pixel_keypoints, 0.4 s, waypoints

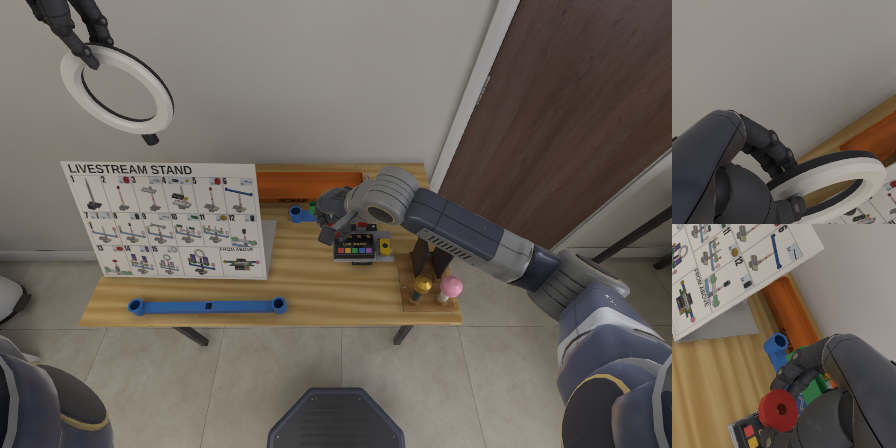R -5 13 658, 0 57 82, -66 -62 43, 30, tips 15 23 124, 24 68 125, 6 68 125, -10 43 56, -22 42 51. L -363 -258 453, 0 57 82, 1 82 -57, 16, tips 15 -30 125, 24 -61 126, 6 -61 125, -10 -43 56, -22 -42 51. Base. Head 0 55. Camera 803, 0 -57 -82

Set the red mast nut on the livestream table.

R472500696477547673474531665t501513497i499493498m500494498r500500500l500500500 L194113500257249510264238491t504470488i497517493m499510496r500501500l501500500 B500500500
